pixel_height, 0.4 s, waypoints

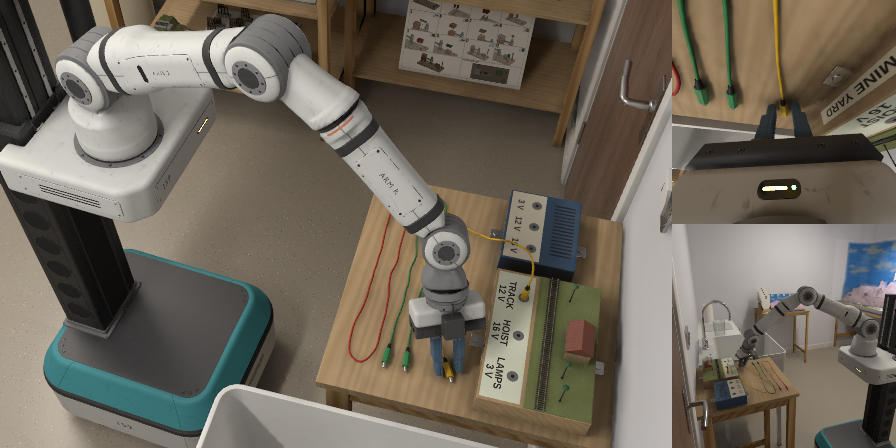R 180 1159 625, 8 89 -44, 98 0 17, 22. Base. Camera 1175, 0 79 62, 100 0 0

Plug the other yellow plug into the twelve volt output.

R447364016500500499478 B500500500
